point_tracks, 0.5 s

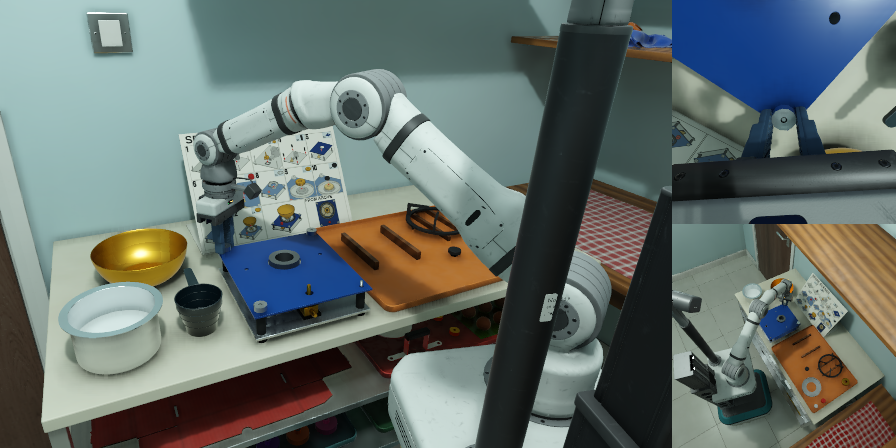R -246 46 1081, -2 91 42, -37 38 -85, 24. Base. Camera 585, 3 -91 -42
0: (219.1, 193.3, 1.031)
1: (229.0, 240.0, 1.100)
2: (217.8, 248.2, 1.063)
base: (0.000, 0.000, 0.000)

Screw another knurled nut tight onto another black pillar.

0: (219.8, 193.2, 1.033)
1: (232.4, 243.9, 1.083)
2: (216.0, 244.0, 1.081)
